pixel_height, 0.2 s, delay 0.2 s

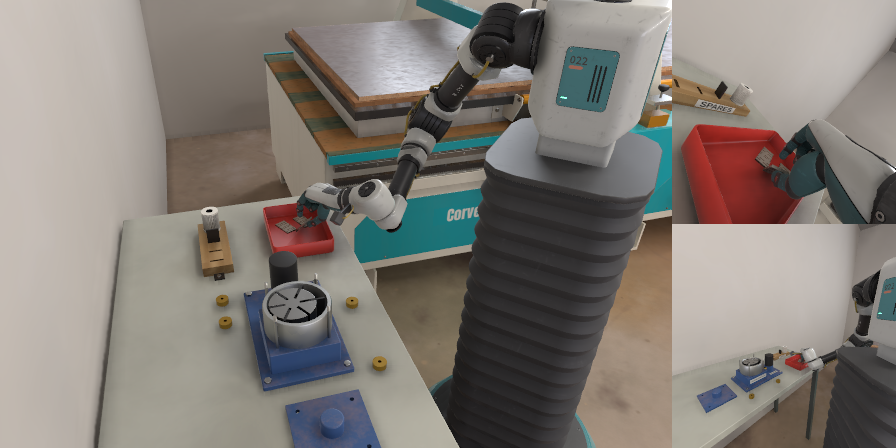R -81 700 1149, -43 85 31, -69 -53 50, 9, tips 15 29 124, 15 64 126, 6 44 71, -10 42 63, -21 40 57. Base. Camera 754, 0 53 85, 100 1 0

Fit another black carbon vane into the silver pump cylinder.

R308218054500500500499t500500500i500500500m500500503r500500503l500499502 B500500500
